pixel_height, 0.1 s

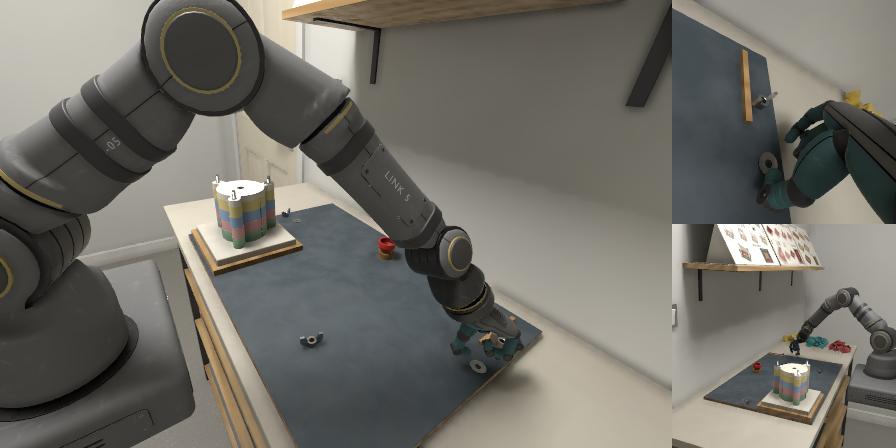R 243 378 322, 0 100 0, 100 0 -9, 21, tips 13 16 91, 14 63 92, 6 36 62. Base. Camera 409, 2 45 90, 100 -5 0

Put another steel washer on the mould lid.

R478361022500500500499t500500500i500500500m500500500 B500500500
